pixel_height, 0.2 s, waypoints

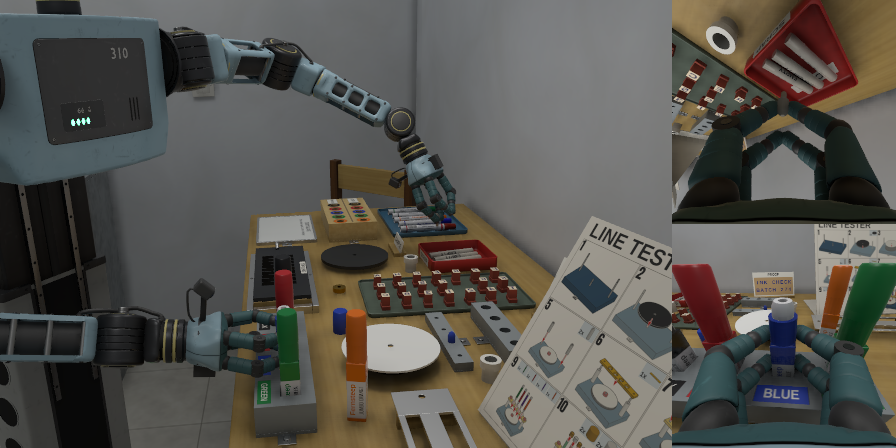R -86 405 770, 98 12 17, 17 0 -99, 19, tips 19 -18 130, 19 17 131, -19 16 130, -19 -18 130. L 230 365 1277, 42 85 -32, 59 1 81, 4, tips 19 9 130, 19 -11 131, -19 -6 128, -19 4 128. Base. Camera 487, -1 29 96, 100 2 0

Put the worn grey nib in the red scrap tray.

R282340082500500500485t500538478i500449451m500451446r500551443 L457227083501495498496t500477487i500535476m500526482r500475482 B500500500
